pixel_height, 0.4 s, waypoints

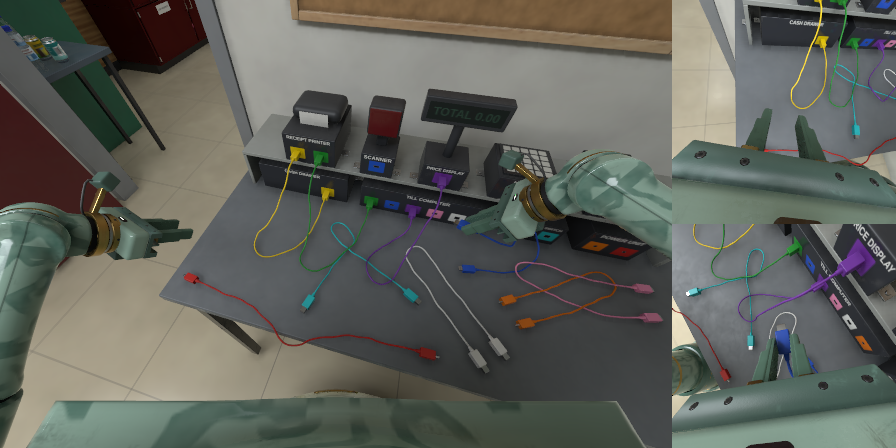R 281 429 320, -39 87 29, 58 -1 82, 18. L -324 432 311, 37 72 58, 84 0 -54, 34. Base. Head 0 53. Camera 629, 0 80 60, 100 0 0

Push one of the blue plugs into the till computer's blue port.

R431216200501565502482 L178228197 B500500500
